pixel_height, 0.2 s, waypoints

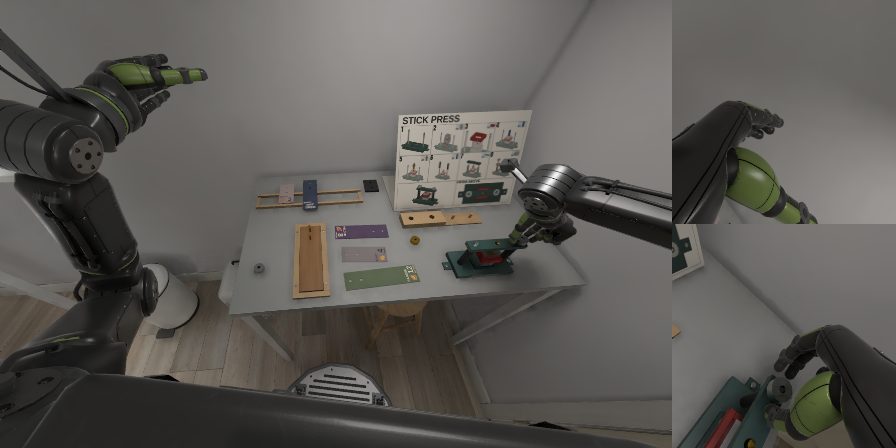R 467 456 328, 0 100 -1, 98 0 20, 36, tips 14 21 124, 24 72 125, 6 72 125, -10 40 64, -21 39 59. L -252 121 420, 61 5 79, 79 -4 -61, 96, tips 15 12 123, 21 -106 124, 4 -106 125, -13 -107 122, -28 -104 102. Base. Camera 578, 0 77 63, 100 0 0

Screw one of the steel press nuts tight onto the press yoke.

R522236122501500500499t500500500i500500500m500500500r500500501l500500500 L178068457500500500500 B500500500
